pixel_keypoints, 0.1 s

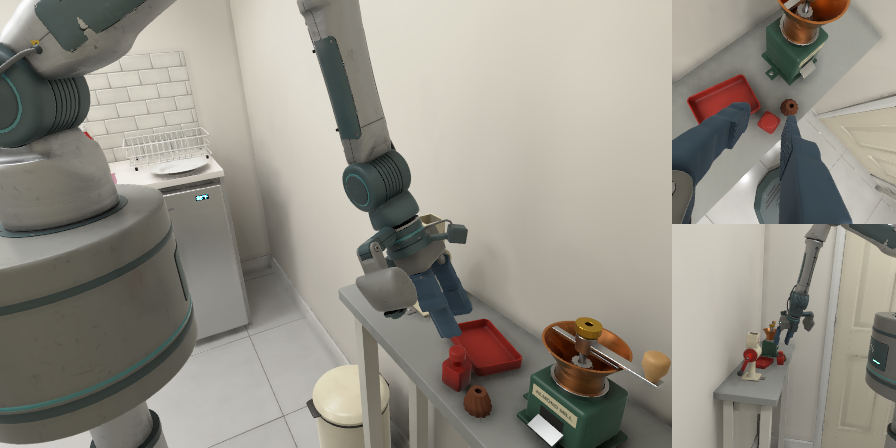R 171 155 621, 46 89 9, -56 36 -74, 42. Camera 520, -8 -92 -39

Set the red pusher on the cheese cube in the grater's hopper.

R578555506619642505605677505
